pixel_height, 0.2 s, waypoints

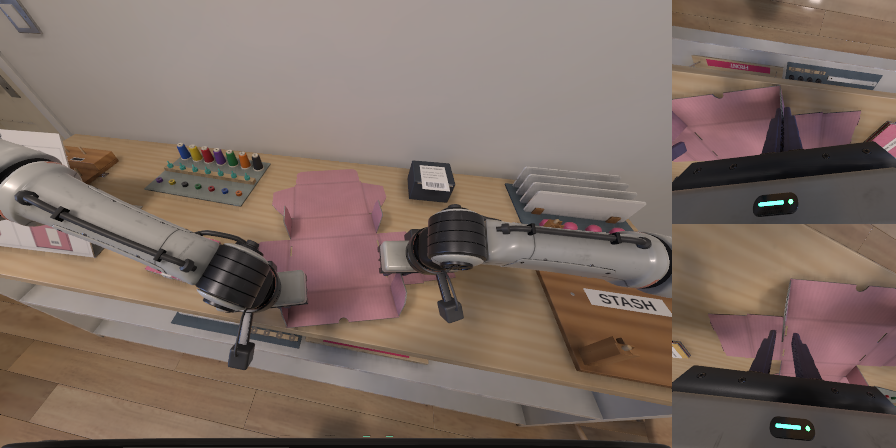R 132 473 281, -5 92 38, -100 -4 -4, 30. L -109 492 215, 2 95 30, -99 5 -9, 2. Base. Head 0 49. Camera 537, 0 75 66, 100 0 0

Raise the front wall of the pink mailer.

R395269064500500500500 L282294054476500499498 E499500
